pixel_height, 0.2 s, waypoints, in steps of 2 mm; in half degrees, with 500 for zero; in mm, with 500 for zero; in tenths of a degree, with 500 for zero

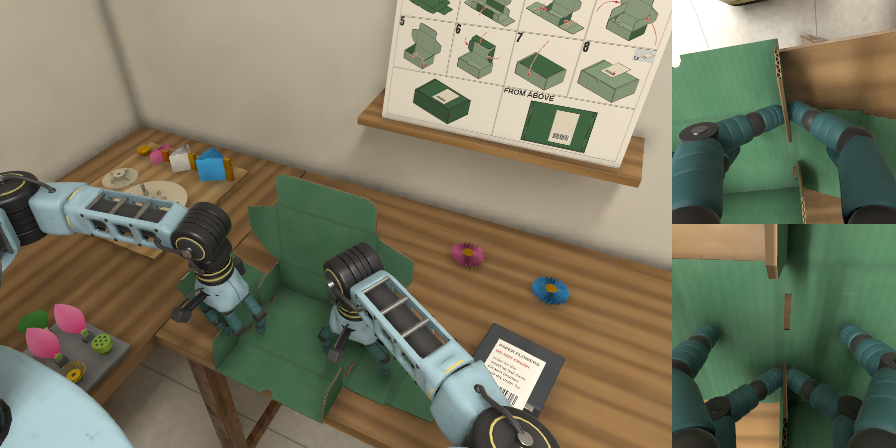R 19 730 502, 4 99 10, -90 -1 43, 93, tips 19 -58 132, 19 51 132, -19 7 125, -19 -7 125. L -197 688 532, 4 100 4, -80 0 60, 0, tips 19 9 131, 19 -6 123, -19 -46 131, -19 45 131. Base. Camera 1509, -2 66 75, 100 3 0

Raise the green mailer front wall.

R358353383500500499497t500503501i500500501m500487493r500513493 L233321410500500500501t500488496i500512493m500500500r500500500 B500500500
